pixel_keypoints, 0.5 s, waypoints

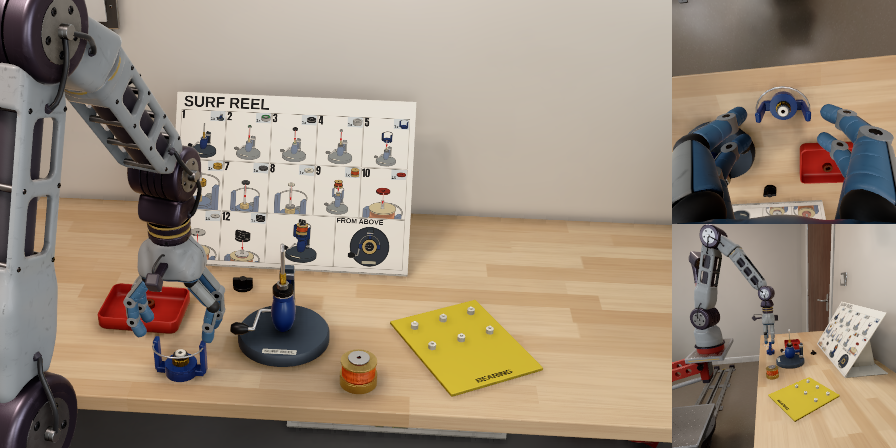R -232 146 1474, -1 87 50, -99 -8 11, 82, tips 18 -49 146, 18 49 146, -18 49 146, -18 -49 147. Camera 952, 1 -87 -50

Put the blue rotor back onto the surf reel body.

R338573511375680511312670511t500501500i500500500m500500500r500500500
